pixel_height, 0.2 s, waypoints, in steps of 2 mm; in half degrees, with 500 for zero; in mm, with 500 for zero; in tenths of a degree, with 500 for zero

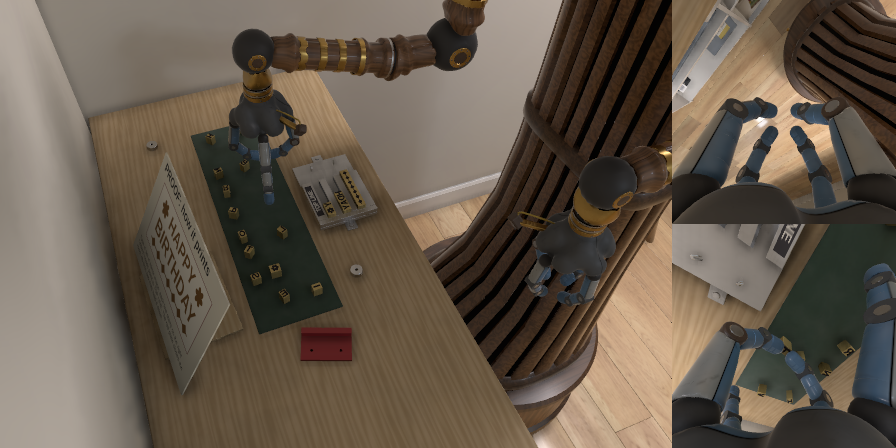R -153 977 978, 0 100 0, -99 0 -13, 10, tips 0 -14 164, 131 0 169, 0 16 164, -131 0 169. L 420 970 636, 0 100 0, -42 0 91, 34, tips 0 27 179, 27 0 179, 0 -27 178, -27 0 179. Base. Camera 1844, 0 78 63, 100 0 0

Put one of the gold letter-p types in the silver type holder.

R277156443500413500490t500511491i488500507m500482486r512500507 L554283437500499500501t500500500i501500500m500499500r500500499 B500500500
